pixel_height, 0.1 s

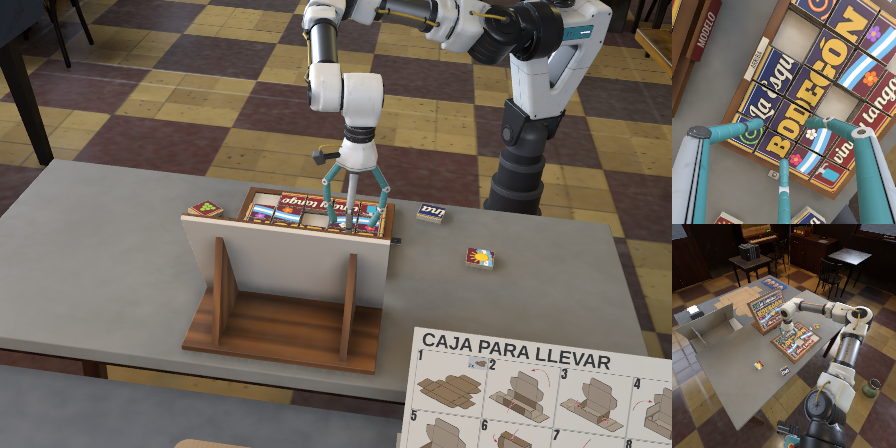R 86 888 1373, 0 100 0, 14 0 99, 74, tips 0 -42 199, 37 22 200, -39 22 200. Base. Camera 936, 3 54 84, 100 -6 0

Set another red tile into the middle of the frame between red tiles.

R381223060500502500499t500501500i500500500m501499499 B500500500
